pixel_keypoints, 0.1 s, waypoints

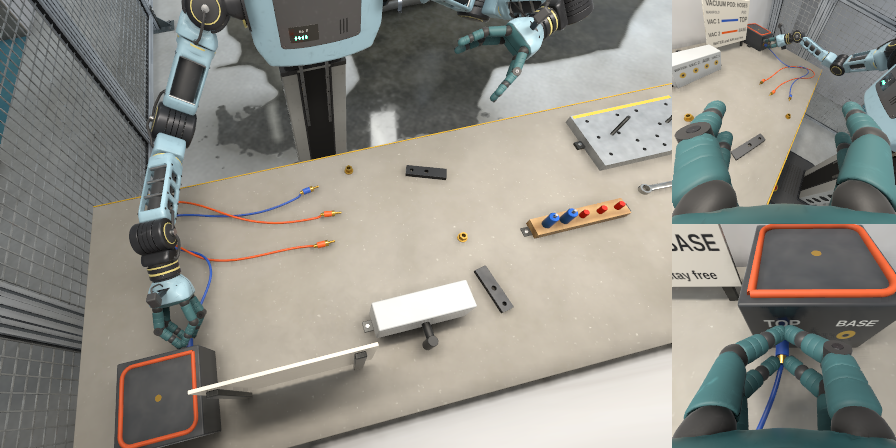R -318 238 748, 21 97 15, -97 23 -8, 0, tips 19 -4 130, 19 6 131, -19 7 130, -19 -12 130. L 310 -333 764, -81 57 13, -57 -82 6, 112, tips 19 66 131, 19 -66 131, -19 -66 131, -19 66 131. Base. Camera 828, -3 -45 -89

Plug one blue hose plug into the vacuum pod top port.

R333586500355664501342669500t500522486i500466475m500469478r500530480 L691214500624232500660304500 B500500500
